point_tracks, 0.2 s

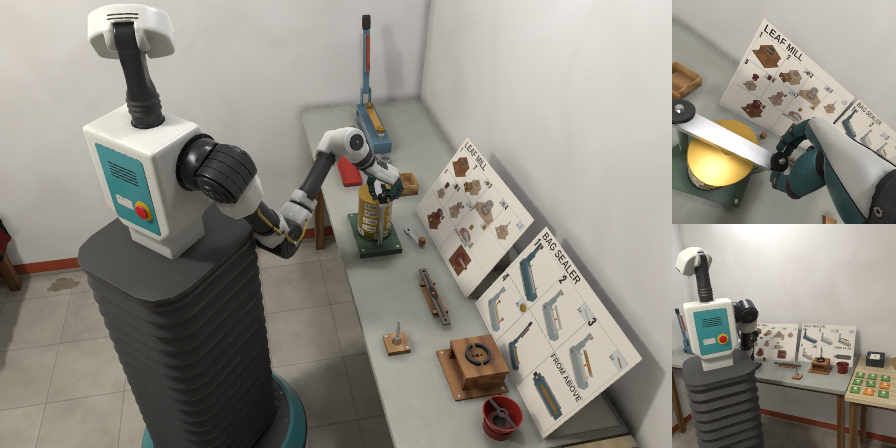R 136 -82 1639, 0 77 64, 100 -5 6, 30, tips 15 24 124, 24 68 125, 7 69 125, -10 41 66, -21 39 59. Base. Camera 1215, 0 -76 -65
0: (384.6, 159.9, 1.562)
1: (373.6, 195.2, 1.638)
2: (390.8, 194.3, 1.641)
3: (0.015, 0.024, 0.124)
4: (0.024, 0.068, 0.125)
5: (0.007, 0.069, 0.125)
6: (-0.010, 0.041, 0.066)
7: (-0.021, 0.039, 0.059)
base: (0.000, 0.000, 0.000)

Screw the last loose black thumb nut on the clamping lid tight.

0: (384.3, 159.9, 1.562)
1: (375.1, 195.6, 1.636)
2: (389.2, 193.7, 1.642)
3: (0.015, 0.027, 0.124)
4: (0.024, 0.063, 0.125)
5: (0.007, 0.064, 0.125)
6: (-0.010, 0.041, 0.065)
